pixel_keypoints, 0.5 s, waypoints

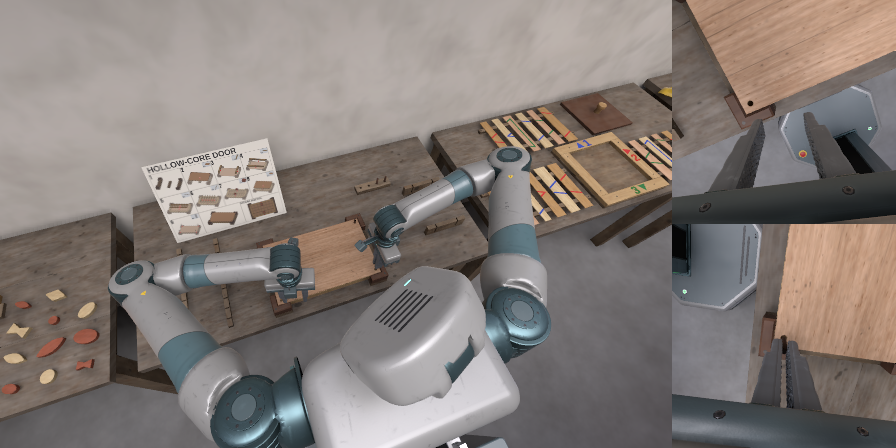R 138 129 1070, -2 52 85, -33 -81 49, 6. L -124 223 981, -2 52 85, 100 -5 5, 49. Base. Camera 1904, 2 -52 -85

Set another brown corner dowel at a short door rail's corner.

R545534507541562508539555504 L455586500470607500447609500 B500500500
